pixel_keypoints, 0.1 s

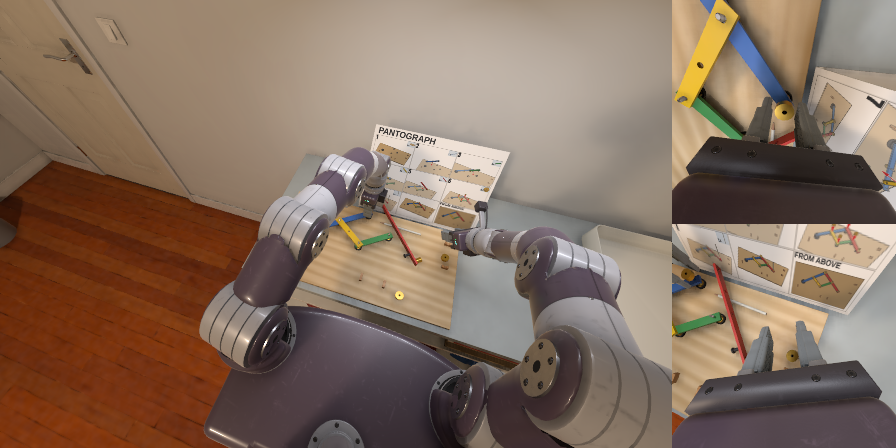R 356 32 842, -11 -8 99, 98 -15 10, 34. L 120 -51 976, 1 54 84, 41 -77 49, 33. Base. Head 19 57. Camera 848, 0 -54 -84

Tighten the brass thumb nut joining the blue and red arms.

L536444499531468501534486498 B500500500
